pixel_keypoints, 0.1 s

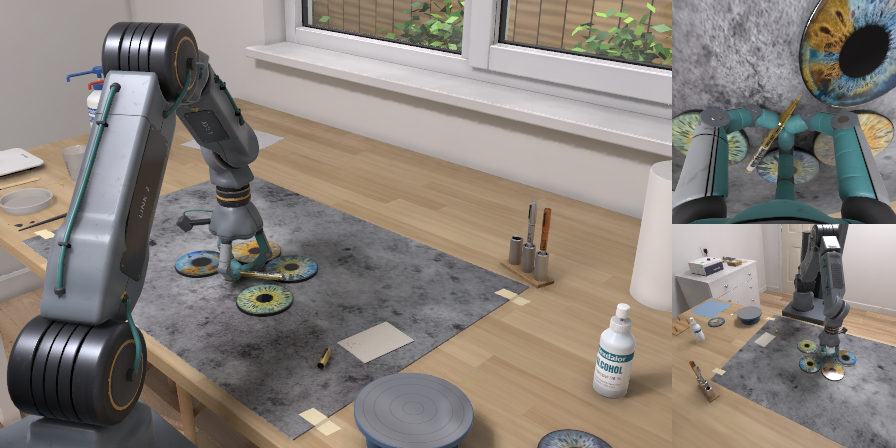R -176 95 1368, 1 91 42, 33 -40 85, 6, tips 0 -14 131, 6 6 130, -7 7 130. Camera 665, -1 -91 -42

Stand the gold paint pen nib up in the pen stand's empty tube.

R400472494403565496408558492t500508494i492492491m507493492
